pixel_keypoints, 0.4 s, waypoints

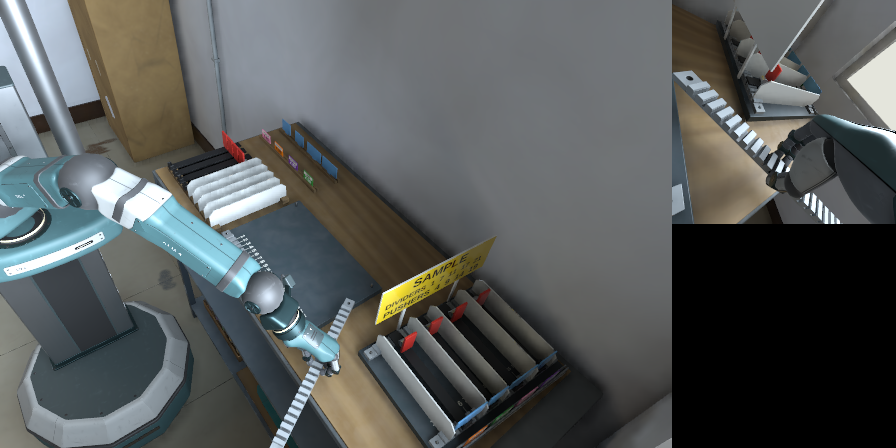R -36 293 949, -7 69 72, 92 32 -22, 17, tips 16 29 125, 24 61 126, 7 60 126. Base. Camera 948, 7 -70 -72

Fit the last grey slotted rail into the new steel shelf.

R483641508475683506485690510t501512497i499494498m500493497 B500500500
